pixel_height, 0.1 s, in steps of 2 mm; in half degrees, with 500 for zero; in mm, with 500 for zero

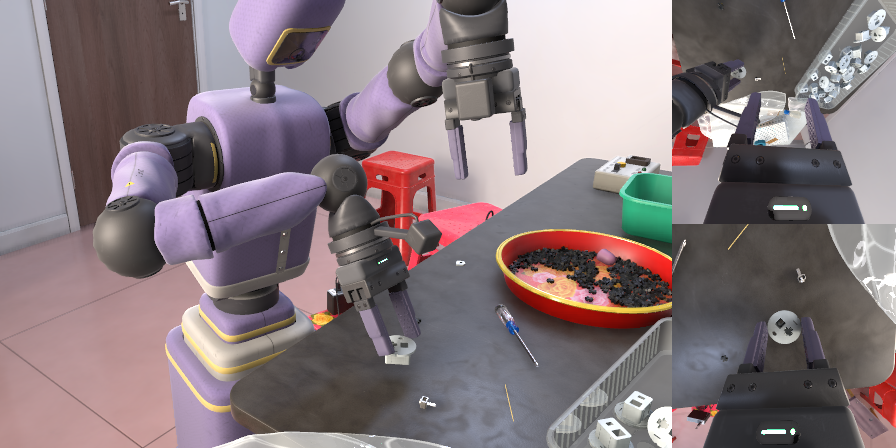R 70 364 574, 37 86 -36, -67 -2 -74, 38. L 160 180 608, 18 98 -13, 89 -22 -41, 50. Camera 1152, 0 38 93, 100 -1 0

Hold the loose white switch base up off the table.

R416320394499511499486 L503168482507532486500
